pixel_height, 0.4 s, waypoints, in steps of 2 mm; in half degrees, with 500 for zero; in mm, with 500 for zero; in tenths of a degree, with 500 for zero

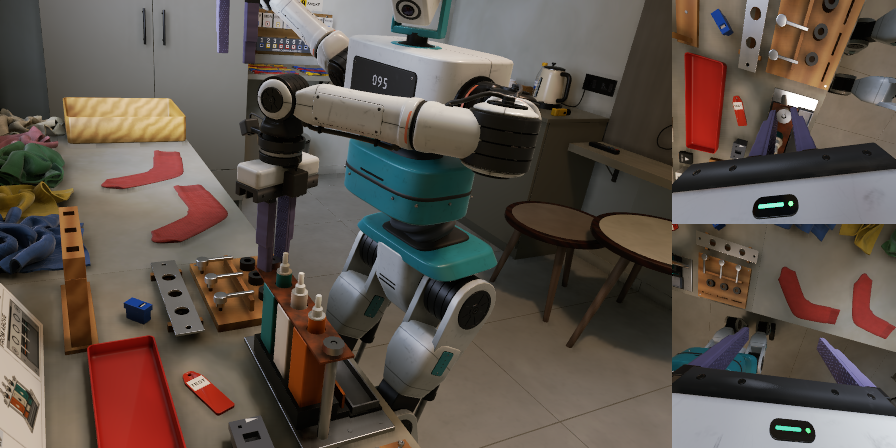R -201 168 1260, 0 100 0, -54 0 84, 128. L -57 418 798, 0 100 0, 64 0 77, 25. Base. Camera 1362, 4 40 92, 99 -10 0

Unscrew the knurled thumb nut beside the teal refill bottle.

R234051597 L272258472500504500512 B500500500
